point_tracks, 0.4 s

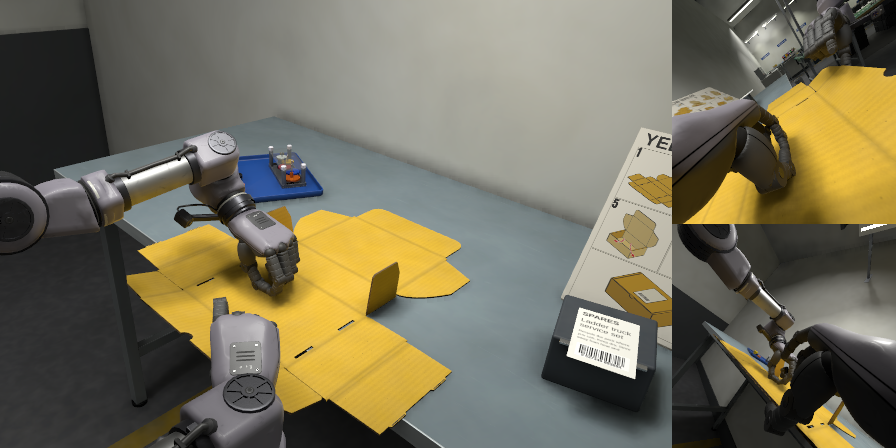R -135 155 706, -15 16 98, -6 -99 16, 43, tips 16 6 118, 24 84 120, 5 44 74, -11 40 66, -27 38 60. L -101 114 874, 19 95 23, -74 -1 67, 0, tips 20 -41 106, 21 -51 110, 5 -44 73, -11 -40 65, -27 -38 58. Base. Camera 1317, 4 -88 -47
0: (226.9, 348.5, 0.588)
1: (232.0, 367.9, 0.701)
2: (230.5, 318.3, 0.710)
3: (0.016, 0.006, 0.118)
4: (0.024, 0.084, 0.120)
5: (0.005, 0.044, 0.074)
6: (-0.011, 0.040, 0.066)
7: (-0.027, 0.038, 0.060)
10: (255.2, 222.4, 0.847)
11: (268.0, 293.1, 0.881)
12: (276.3, 294.3, 0.867)
13: (0.020, -0.041, 0.106)
14: (0.021, -0.051, 0.110)
15: (0.005, -0.044, 0.073)
16: (-0.011, -0.040, 0.065)
17: (-0.027, -0.038, 0.058)
base: (0.000, 0.000, 0.000)

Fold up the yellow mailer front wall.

0: (264.2, 288.5, 0.602)
1: (254.8, 329.2, 0.704)
2: (246.4, 284.9, 0.719)
3: (0.015, 0.009, 0.118)
10: (255.7, 233.4, 0.851)
11: (269.8, 304.1, 0.881)
12: (277.8, 305.1, 0.867)
13: (0.016, -0.041, 0.107)
14: (0.021, -0.047, 0.108)
15: (0.005, -0.044, 0.069)
16: (-0.011, -0.041, 0.061)
17: (-0.027, -0.038, 0.056)
